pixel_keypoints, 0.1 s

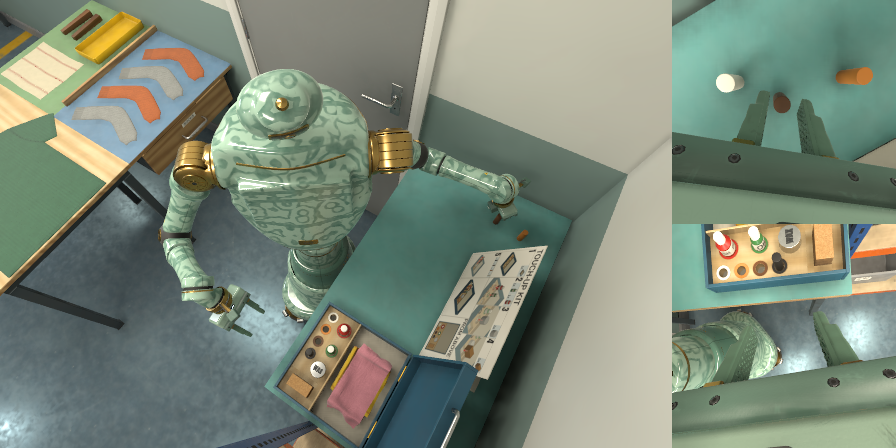R -235 278 1071, 53 56 64, -43 82 -37, 60. L 589 -42 1322, 40 32 86, 27 86 -44, 31. Base. Camera 1288, -6 -44 -90

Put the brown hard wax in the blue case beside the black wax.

R387617500 L663464505 B500500500
